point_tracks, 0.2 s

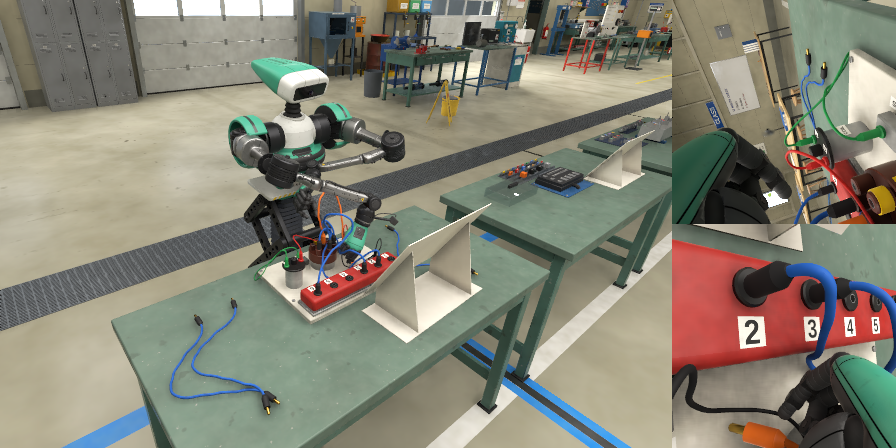R 52 117 1560, -32 59 74, -22 71 -66, 20, tips 15 22 124, 15 71 125, 6 43 75, -10 41 67, -22 39 60. L -92 -34 1562, 46 78 -43, 83 -20 52, 15, tips 15 -26 125, 15 -67 125, 7 -44 74, -10 -41 66, -22 -39 60. Base. Camera 917, 4 -88 -48
0: (361.2, 236.3, 1.471)
1: (350.2, 250.6, 1.573)
2: (348.0, 258.9, 1.547)
3: (0.015, 0.022, 0.124)
4: (0.015, 0.071, 0.125)
5: (0.006, 0.043, 0.075)
6: (-0.010, 0.041, 0.067)
7: (-0.022, 0.039, 0.060)
10: (296.5, 189.4, 1.613)
11: (314.1, 212.8, 1.571)
12: (306.0, 214.6, 1.553)
13: (0.015, -0.026, 0.125)
14: (0.015, -0.067, 0.125)
15: (0.007, -0.044, 0.074)
16: (-0.010, -0.041, 0.066)
17: (-0.022, -0.039, 0.060)
base: (0.000, 0.000, 0.000)

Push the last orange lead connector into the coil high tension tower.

0: (360.7, 237.2, 1.476)
1: (349.8, 251.4, 1.578)
2: (347.6, 259.8, 1.551)
5: (0.006, 0.044, 0.074)
7: (-0.021, 0.039, 0.060)
10: (296.4, 189.4, 1.613)
11: (314.1, 212.8, 1.571)
12: (305.9, 214.6, 1.553)
17: (-0.021, -0.039, 0.059)
